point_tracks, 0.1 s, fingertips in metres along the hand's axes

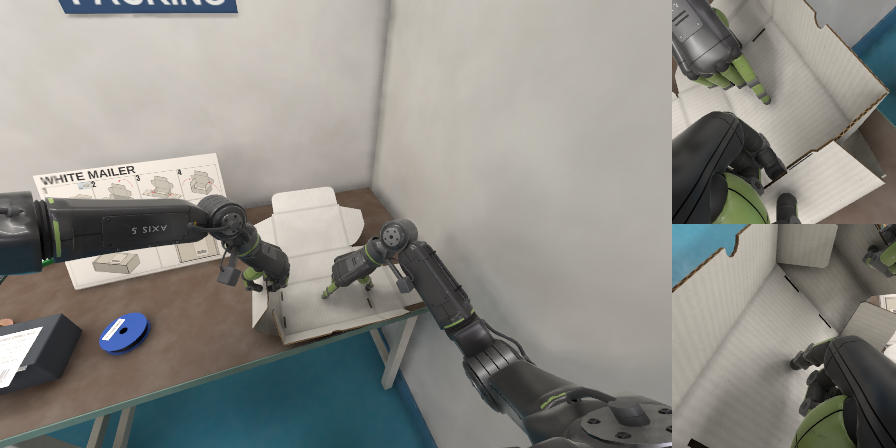R 30 174 674, -2 64 77, -98 15 -15, 70, tips 17 -9 122, 15 108 122, 6 44 74, -10 40 66, -22 39 60. L -160 149 584, -34 72 60, -91 -9 -41, 0, tips 17 -34 107, 20 -48 107, 7 -45 63, -10 -43 56, -22 -41 51. Base. Head -18 40. Camera 1428, 0 -77 -64
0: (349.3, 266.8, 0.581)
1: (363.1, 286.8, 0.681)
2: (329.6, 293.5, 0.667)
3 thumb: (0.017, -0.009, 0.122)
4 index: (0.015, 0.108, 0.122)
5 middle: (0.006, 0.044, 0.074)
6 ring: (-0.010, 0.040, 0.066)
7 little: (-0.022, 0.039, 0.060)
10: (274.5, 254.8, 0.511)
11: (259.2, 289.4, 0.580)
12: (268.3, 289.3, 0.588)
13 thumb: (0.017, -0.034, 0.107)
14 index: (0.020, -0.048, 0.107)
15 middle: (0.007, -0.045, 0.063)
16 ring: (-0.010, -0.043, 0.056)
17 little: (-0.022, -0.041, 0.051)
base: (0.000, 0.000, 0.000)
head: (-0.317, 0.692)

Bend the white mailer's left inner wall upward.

0: (347.9, 268.7, 0.585)
1: (361.8, 288.6, 0.682)
2: (334.3, 295.1, 0.673)
3 thumb: (0.019, -0.008, 0.122)
4 index: (0.020, 0.092, 0.127)
6 ring: (-0.010, 0.040, 0.067)
7 little: (-0.021, 0.039, 0.060)
10: (274.4, 254.3, 0.514)
11: (259.4, 288.9, 0.582)
12: (268.4, 288.8, 0.590)
13 thumb: (0.017, -0.039, 0.104)
14 index: (0.023, -0.036, 0.097)
16 ring: (-0.011, -0.043, 0.056)
